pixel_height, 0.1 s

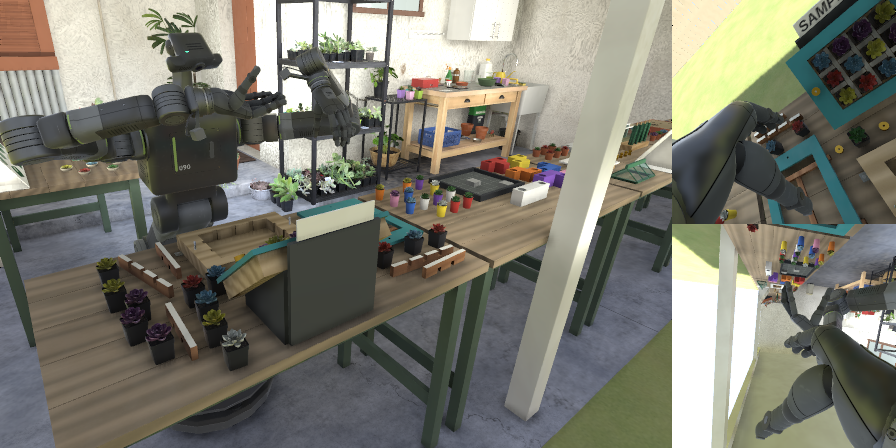R -151 127 1038, 82 -57 7, 39 64 66, 96, tips 15 -12 123, 21 106 124, 4 106 125, -13 107 122, -28 104 102. L -17 286 1231, 0 100 0, -60 0 80, 96, tips 15 12 123, 21 -106 124, 4 -106 125, -13 -107 122, -28 -104 102. Base. Camera 627, 1 41 91, 100 -3 0

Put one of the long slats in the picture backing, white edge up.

R261098487571525508500t500500500r500500500 L326137341500500500500 B500500500
